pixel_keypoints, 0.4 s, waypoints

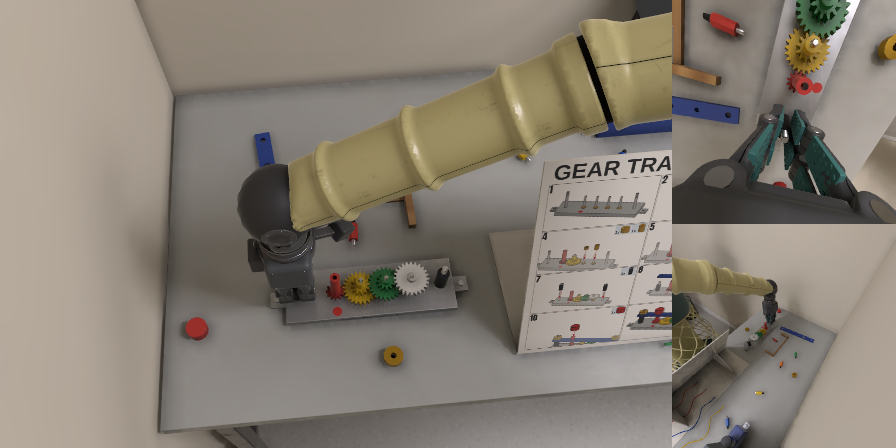R -56 88 834, 2 47 88, 9 88 -47, 12. Camera 829, -2 -46 -89

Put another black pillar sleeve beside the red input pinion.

R451539505459580503460606506
